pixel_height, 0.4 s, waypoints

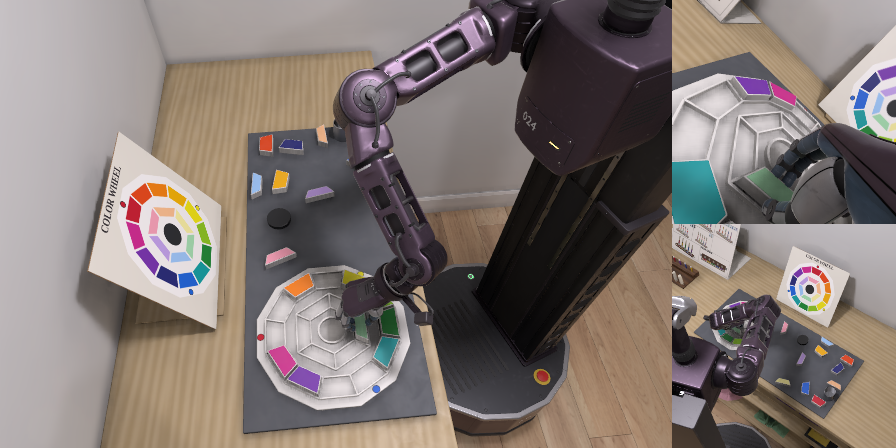R 31 851 396, 1 100 0, -100 1 -10, 17, tips 12 24 104, 20 54 105, 5 54 105, -9 36 47, -18 35 43. Base. Camera 893, -1 81 59, 100 2 0

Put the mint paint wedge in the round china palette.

R359323035500500500485t502512496i499494499m500494498r500499500l500500500 B500500500
